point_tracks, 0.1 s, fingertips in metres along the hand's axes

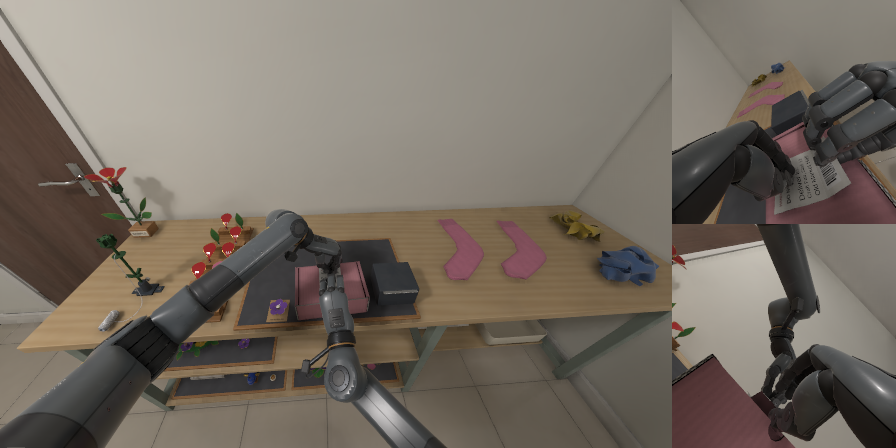R -15 178 625, 1 -22 98, -19 -96 -21, 21, tips 17 25 123, 25 63 124, 6 63 124, -14 63 121. L -16 145 689, 9 83 55, -96 22 -18, 0, tips 16 -42 123, 24 -51 125, 6 -49 123, -13 -51 121. Base. Camera 638, 0 -79 -61
0: (327.9, 313.1, 0.507)
1: (331.1, 293.5, 0.629)
2: (328.2, 280.1, 0.620)
3 thumb: (0.017, 0.025, 0.123)
4 index: (0.025, 0.063, 0.124)
5 middle: (0.006, 0.063, 0.124)
6 ring: (-0.014, 0.063, 0.121)
10: (325.3, 239.2, 0.623)
11: (326.6, 270.9, 0.687)
12: (332.8, 269.2, 0.691)
13 thumb: (0.016, -0.042, 0.123)
14 index: (0.024, -0.051, 0.125)
15 middle: (0.006, -0.049, 0.123)
16 ring: (-0.013, -0.051, 0.121)
base: (0.000, 0.000, 0.000)

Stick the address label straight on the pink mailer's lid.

0: (328.1, 319.2, 0.494)
1: (330.8, 295.5, 0.614)
2: (329.0, 287.1, 0.608)
3 thumb: (0.016, 0.031, 0.122)
6 ring: (-0.014, 0.063, 0.120)
10: (324.8, 240.4, 0.628)
11: (325.9, 272.0, 0.691)
12: (332.2, 270.3, 0.695)
13 thumb: (0.018, -0.056, 0.118)
14 index: (0.023, -0.042, 0.121)
15 middle: (0.006, -0.047, 0.122)
16 ring: (-0.013, -0.051, 0.120)
